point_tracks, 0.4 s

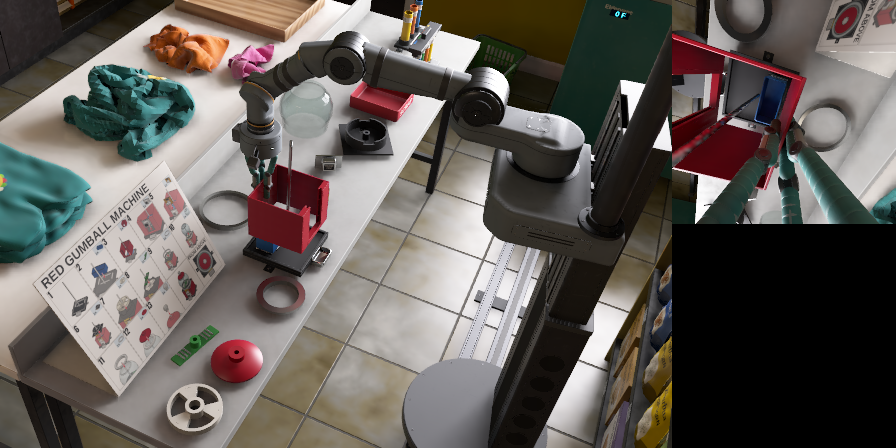R -187 -80 1842, -5 74 67, -81 36 -46, 9. Base. Camera 1362, 8 -73 -68
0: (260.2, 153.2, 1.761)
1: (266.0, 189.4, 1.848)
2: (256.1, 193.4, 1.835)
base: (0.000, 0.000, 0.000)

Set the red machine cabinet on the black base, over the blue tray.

0: (260.3, 165.4, 1.787)
1: (265.7, 200.9, 1.872)
2: (258.9, 203.8, 1.863)
